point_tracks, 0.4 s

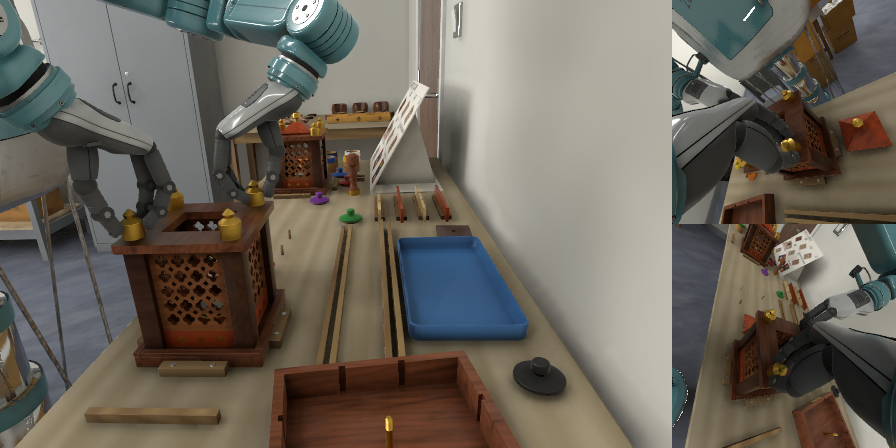R -229 -4 490, 5 94 35, 65 -30 70, 17, tips 15 31 124, 24 63 125, 6 63 124. L -108 -45 587, 6 94 34, 94 -16 29, 17, tips 16 -31 124, 24 -63 125, 6 -62 125. Base. Camera 1153, -5 -94 -34
0: (103.6, 108.3, 0.449)
1: (112.0, 224.2, 0.477)
2: (144.6, 214.6, 0.503)
3: (0.015, 0.031, 0.124)
4: (0.024, 0.063, 0.125)
5: (0.006, 0.063, 0.124)
10: (242.1, 95.1, 0.546)
11: (267.3, 186.9, 0.592)
12: (239.6, 190.8, 0.581)
13: (0.016, -0.031, 0.124)
14: (0.024, -0.063, 0.125)
15: (0.006, -0.062, 0.125)
base: (0.000, 0.000, 0.000)

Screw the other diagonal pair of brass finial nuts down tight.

0: (104.4, 107.9, 0.449)
1: (118.8, 221.2, 0.485)
2: (140.4, 216.8, 0.495)
3: (0.017, 0.050, 0.118)
4: (0.022, 0.053, 0.122)
5: (0.006, 0.056, 0.121)
10: (242.7, 94.4, 0.544)
11: (262.2, 187.8, 0.586)
12: (245.5, 188.7, 0.586)
13: (0.016, -0.048, 0.118)
14: (0.022, -0.054, 0.122)
15: (0.006, -0.053, 0.121)
